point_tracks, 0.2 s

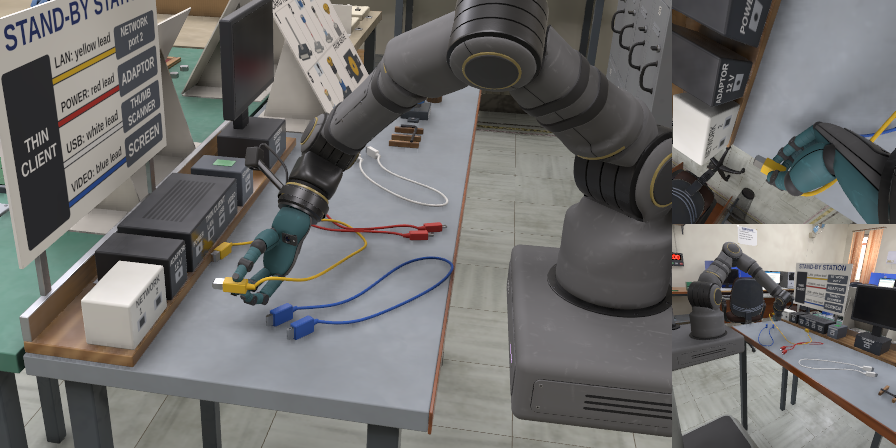R -112 71 971, -52 46 -72, 3 85 52, 8, tips 13 28 104, 17 48 106, 4 49 105. Base. Camera 552, 2 -90 -43
0: (296.6, 235.1, 1.057)
1: (239.2, 272.7, 0.963)
2: (241.3, 292.1, 0.978)
3: (0.013, 0.028, 0.104)
4: (0.017, 0.048, 0.106)
5: (0.004, 0.049, 0.105)
base: (0.000, 0.000, 0.000)

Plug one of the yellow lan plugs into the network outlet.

0: (292.6, 253.5, 1.062)
1: (231.7, 288.8, 0.970)
2: (233.7, 303.2, 0.979)
3: (0.016, 0.042, 0.100)
4: (0.017, 0.038, 0.102)
5: (0.004, 0.046, 0.103)
